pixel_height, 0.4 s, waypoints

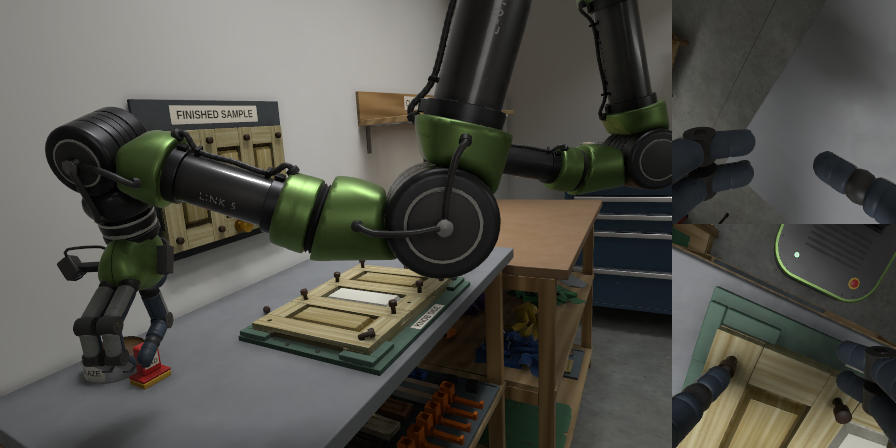R 186 266 850, 0 100 -2, -7 -2 -100, 75, tips 0 -47 145, 12 45 146, -12 45 146. L -241 227 448, -3 93 -38, 8 38 92, 36, tips 0 27 129, 12 -26 130, -12 -26 131. Base. Camera 320, -2 19 98, 100 9 0

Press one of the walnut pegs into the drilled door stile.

R445274034499500500498t500502501i500500500m500499500 L131369092t500500500i500500500m500500500 B500500500
